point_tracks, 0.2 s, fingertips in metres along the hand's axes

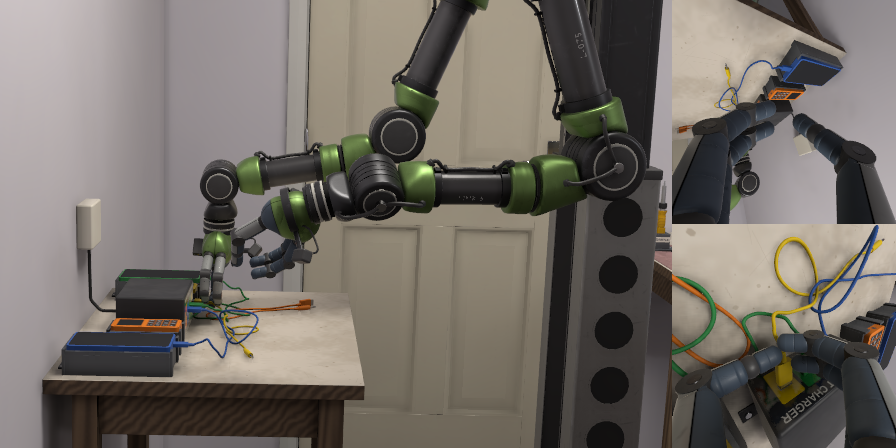R -232 153 1932, -5 91 -40, 3 -40 -92, 1, tips 0 -10 128, 12 3 130, -12 13 130. L -132 58 1576, -60 59 53, -78 -31 -54, 17, tips 0 17 146, 12 -16 147, -12 -17 147. Base. Camera 1347, 3 -98 -17
0: (216.8, 245.7, 1.980)
1: (211.0, 307.0, 1.942)
2: (210.1, 303.3, 1.922)
3 thumb: (0.000, -0.010, 0.128)
4 index: (0.012, 0.003, 0.130)
5 middle: (-0.012, 0.013, 0.130)
10: (293.8, 213.6, 1.512)
11: (237.8, 257.4, 1.567)
12: (258.0, 264.4, 1.586)
13 thumb: (0.000, 0.017, 0.146)
14 index: (0.012, -0.016, 0.147)
15 middle: (-0.012, -0.017, 0.147)
base: (0.000, 0.000, 0.000)

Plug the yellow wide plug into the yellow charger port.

0: (212.2, 245.1, 1.984)
1: (209.3, 306.3, 1.944)
2: (209.0, 302.7, 1.926)
3 thumb: (0.000, -0.007, 0.127)
4 index: (0.012, 0.002, 0.128)
5 middle: (-0.012, 0.009, 0.129)
10: (293.7, 213.6, 1.513)
11: (237.8, 257.4, 1.567)
12: (257.7, 264.4, 1.586)
13 thumb: (0.000, 0.018, 0.145)
14 index: (0.012, -0.017, 0.147)
